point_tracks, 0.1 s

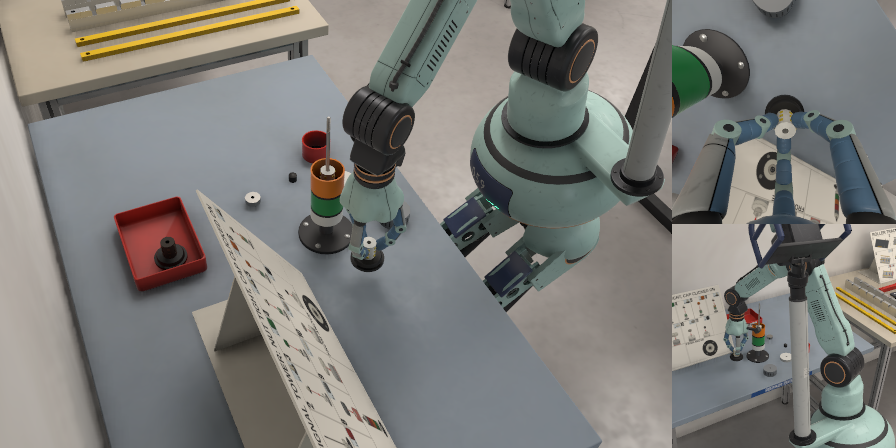R 52 30 1115, -2 67 74, 54 63 -56, 18, tips 0 -16 146, 15 9 146, -15 8 146. Base. Camera 1712, 2 -67 -74
0: (371.7, 188.8, 1.026)
1: (360.6, 234.3, 1.125)
2: (373.9, 249.4, 1.104)
3: (0.000, -0.016, 0.146)
4: (0.015, 0.009, 0.146)
5: (-0.015, 0.008, 0.146)
base: (0.000, 0.000, 0.000)

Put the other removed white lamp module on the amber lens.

0: (370.4, 159.4, 0.990)
1: (362.0, 211.9, 1.085)
2: (370.2, 221.1, 1.073)
3: (0.000, -0.008, 0.143)
4: (0.004, 0.003, 0.141)
5: (-0.004, 0.003, 0.141)
